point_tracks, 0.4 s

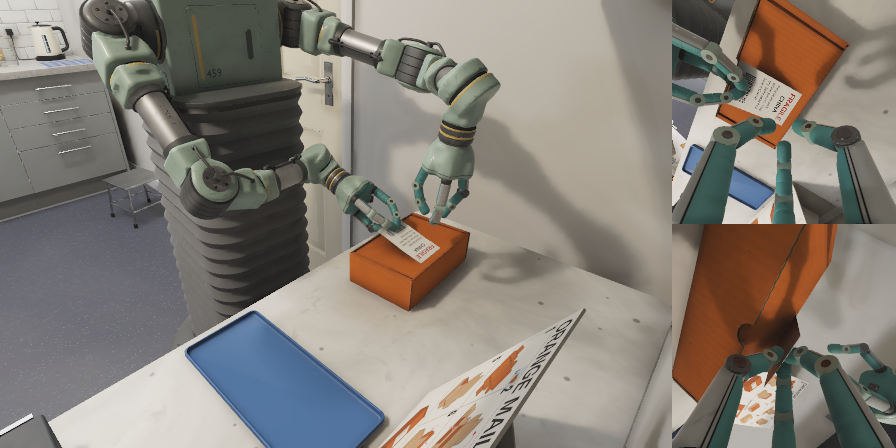R 121 4 869, 70 62 -36, 27 -69 -67, 0, tips 0 -8 147, 5 3 146, -5 3 145. L 191 -22 785, -9 82 57, 95 -10 30, 23, tips 0 19 146, 17 -10 146, -17 -10 146. Base. Camera 538, -1 -87 -49
0: (351.5, 191.9, 0.912)
1: (389.9, 228.1, 0.876)
2: (393.2, 221.7, 0.862)
3: (0.000, -0.008, 0.147)
4: (0.005, 0.003, 0.146)
5: (-0.005, 0.003, 0.145)
10: (449.4, 154.7, 0.717)
11: (443.4, 210.3, 0.791)
12: (424.1, 212.4, 0.778)
13: (0.000, 0.019, 0.146)
14: (0.017, -0.010, 0.146)
15: (-0.017, -0.010, 0.146)
base: (0.000, 0.000, 0.000)

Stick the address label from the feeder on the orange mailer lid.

0: (353.7, 189.4, 0.905)
1: (387.3, 232.0, 0.886)
2: (394.0, 223.8, 0.864)
3: (0.000, 0.010, 0.136)
4: (-0.013, -0.007, 0.132)
5: (0.013, -0.007, 0.132)
10: (436.3, 180.2, 0.754)
11: (431.6, 231.0, 0.829)
12: (412.8, 233.4, 0.815)
13: (0.000, 0.020, 0.146)
15: (-0.017, -0.010, 0.147)
